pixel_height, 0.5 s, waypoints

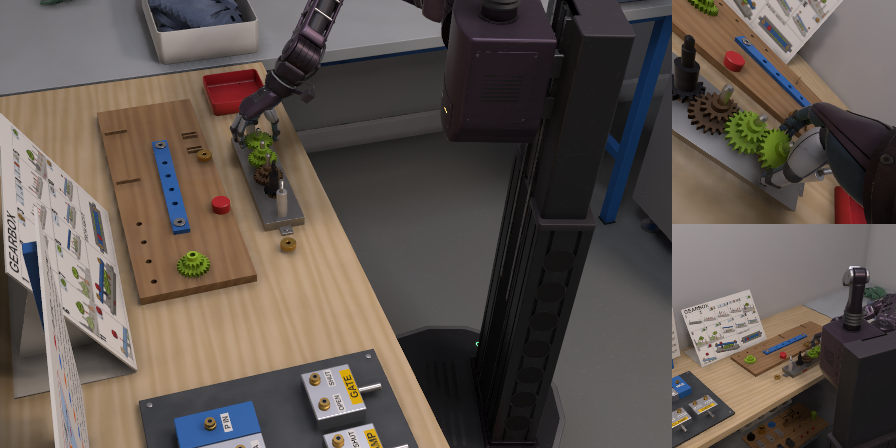R -135 1068 1522, 0 100 0, -95 0 -31, 58, tips 12 1 105, 20 72 106, 5 72 106, -8 34 55, -18 33 50. Base. Camera 1131, 2 65 76, 100 -3 0

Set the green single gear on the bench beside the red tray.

R256131082500500500479t501521499i499490499m500488498r500500497l501501497 B500500500
